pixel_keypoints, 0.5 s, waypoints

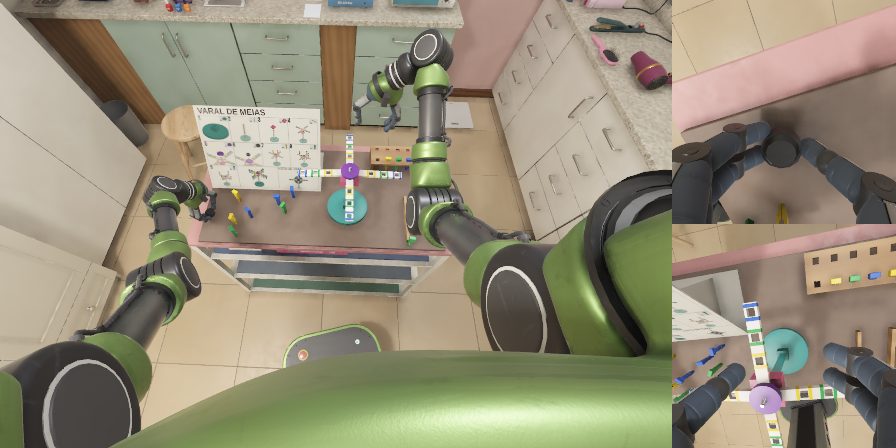R 108 -294 806, -14 38 91, 99 13 10, 65, tips 0 -42 145, 12 41 147, -12 41 147. L -457 -46 1010, 0 44 90, 43 -81 40, 25, tips 0 21 145, 12 -20 146, -12 -21 146. Base. Camera 934, 0 -44 -90

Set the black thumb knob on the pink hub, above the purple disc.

R549296500520343500551351501t500499500i500501500m500501500 L357451492375473490370483495t500492498i500505499m500507499 B500500500
